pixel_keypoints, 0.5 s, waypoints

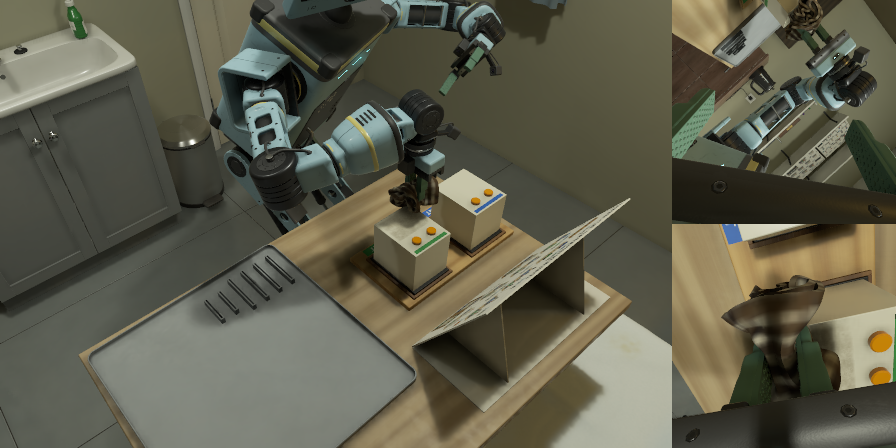R 177 -72 1294, 4 72 69, 63 52 -58, 19. L 306 -369 1481, -51 74 -44, 35 -29 -89, 110. Base. Camera 1029, -4 -72 -69

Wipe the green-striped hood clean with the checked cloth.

R577399506569457503578467507 L637240500 B500500500
